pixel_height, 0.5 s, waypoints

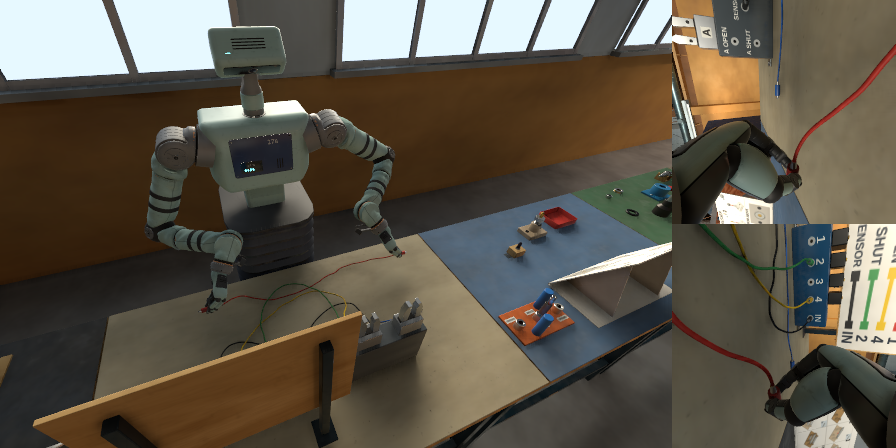R -360 801 546, -59 76 -28, 42 0 -91, 3, tips 13 27 104, 13 49 106, 6 37 55. L 261 802 801, 64 75 18, -27 1 96, 2, tips 13 -29 103, 13 -50 104, 6 -38 53. Base. Camera 863, 2 64 77, 100 -3 0

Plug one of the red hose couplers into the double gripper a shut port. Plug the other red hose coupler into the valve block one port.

R228302140499457499497t502515495i503487495m500501498 L401254138499542500498t501487496i502513495m500500500
